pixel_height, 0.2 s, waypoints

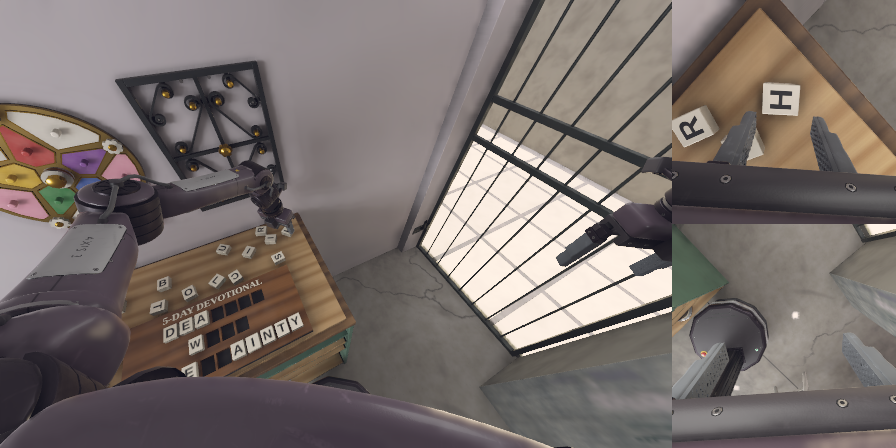R 466 345 199, 0 100 0, 99 0 -16, 110. L -195 653 529, 8 98 18, 92 0 -39, 52. Base. Camera 724, 0 77 64, 100 0 0

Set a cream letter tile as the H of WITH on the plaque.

R602262379 L284225068502498500500 B500500500
